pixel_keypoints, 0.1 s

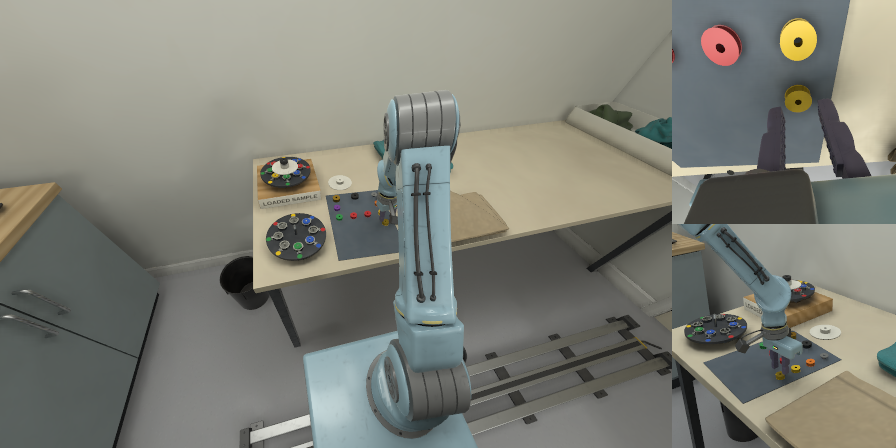R 168 -23 831, 0 67 75, 95 -23 20, 28. Camera 639, 0 -67 -74

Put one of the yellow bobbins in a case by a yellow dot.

R551451502540492502552488502
